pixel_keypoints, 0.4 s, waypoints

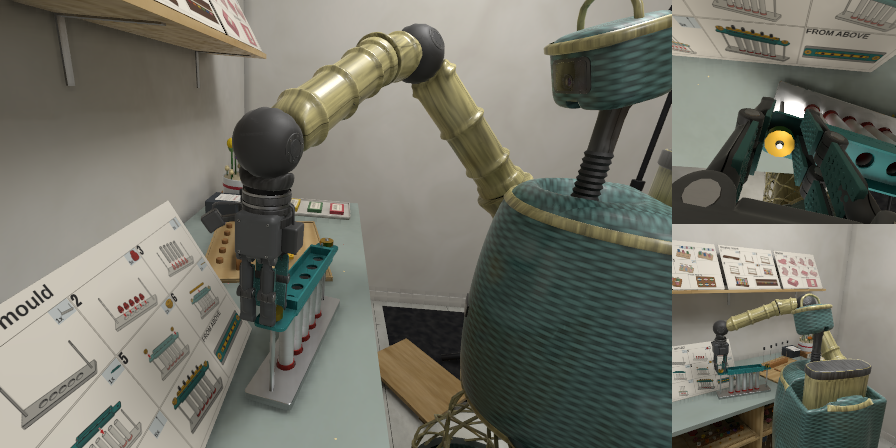R -105 116 527, -9 94 34, 23 -31 92, 29. Base. Camera 474, 8 -93 -35

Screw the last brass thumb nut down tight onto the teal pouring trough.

R429502493423636478431600508 B500500500
